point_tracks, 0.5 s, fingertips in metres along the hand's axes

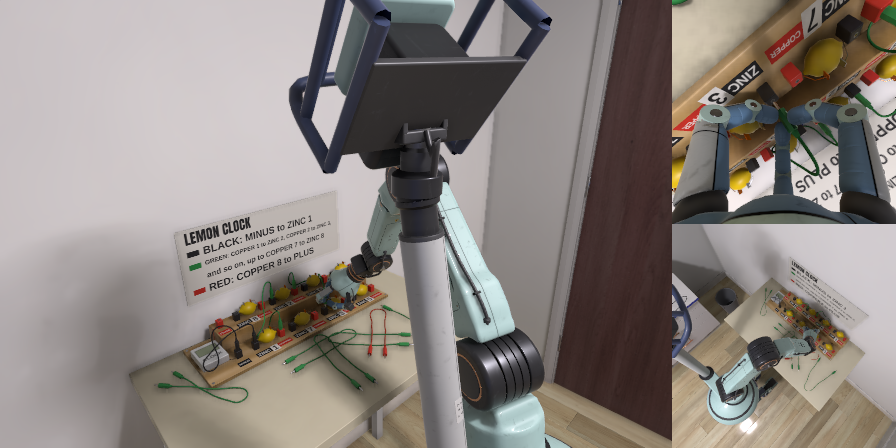R -37 238 1229, -60 60 53, -73 -68 -4, 10, tips 0 -16 133, 13 6 130, -9 3 130. Base. Camera 697, -4 -94 -34
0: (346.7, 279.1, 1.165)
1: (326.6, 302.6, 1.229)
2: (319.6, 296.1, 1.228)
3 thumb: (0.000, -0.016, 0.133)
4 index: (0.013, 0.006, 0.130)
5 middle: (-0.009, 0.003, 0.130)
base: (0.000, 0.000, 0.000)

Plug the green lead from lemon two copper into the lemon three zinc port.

0: (346.0, 281.2, 1.170)
1: (324.8, 303.3, 1.235)
2: (320.2, 298.9, 1.234)
3 thumb: (0.000, -0.007, 0.127)
4 index: (0.003, 0.001, 0.124)
5 middle: (0.002, -0.001, 0.123)
